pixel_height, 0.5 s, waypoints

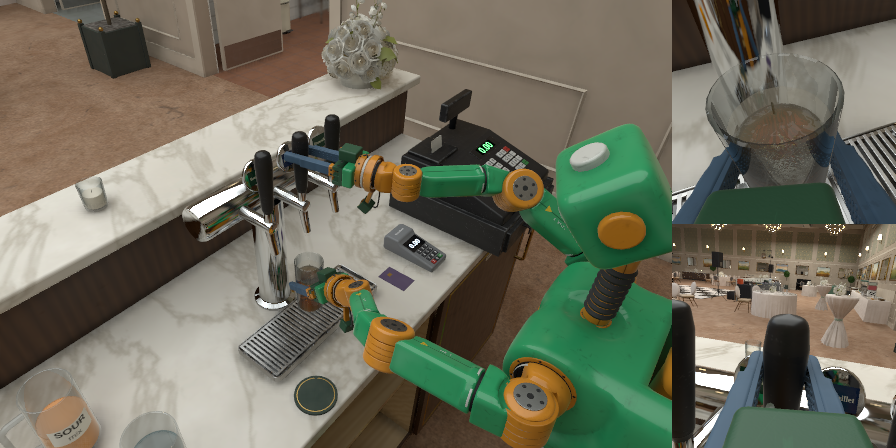R -74 486 845, -90 -1 44, 44 1 90, 32. L -64 834 847, -51 49 70, 81 1 58, 63. Camera 959, 0 62 79, 100 -1 0

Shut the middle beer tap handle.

R294151474500501501468 L305279125500500500490
